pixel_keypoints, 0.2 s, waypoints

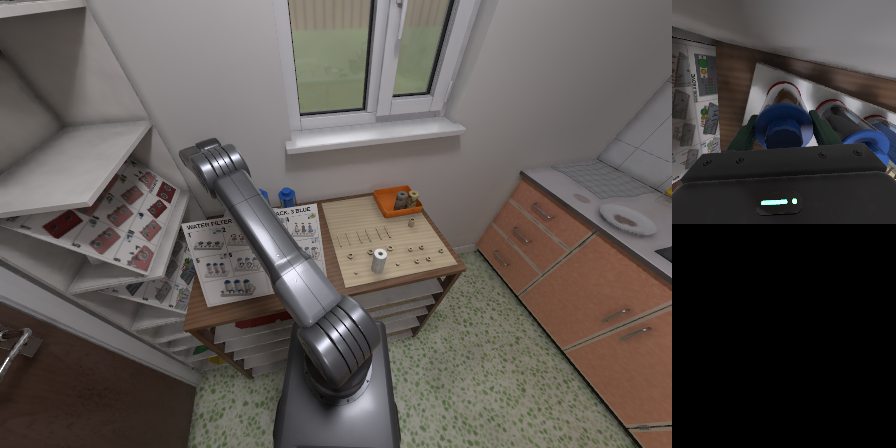R -437 -103 977, 0 69 72, 87 -36 34, 71. Base. Camera 777, 0 -69 -72

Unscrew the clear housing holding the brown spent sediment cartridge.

R386426500388469492404455506 B500500500
